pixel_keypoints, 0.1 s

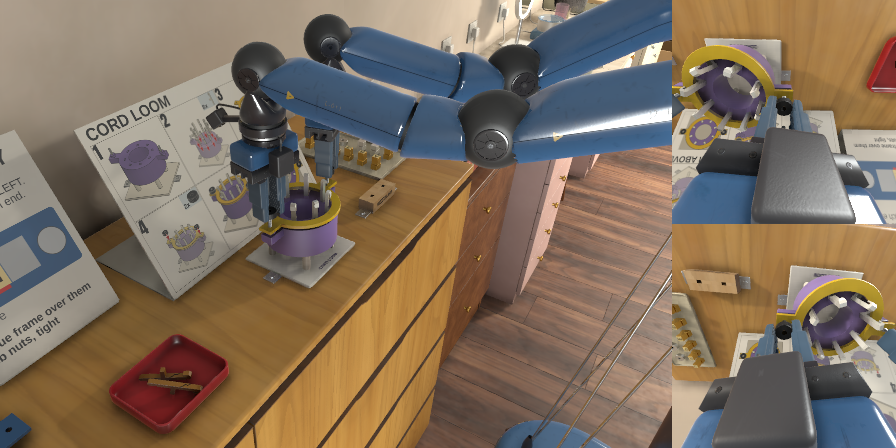R -16 -104 1018, -2 82 58, -30 55 -78, 24. L -106 -25 904, -1 82 58, -67 42 -61, 22. Camera 1676, 2 -82 -58

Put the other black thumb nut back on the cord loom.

R491319502493406498487420505 L428375502424483504440470499
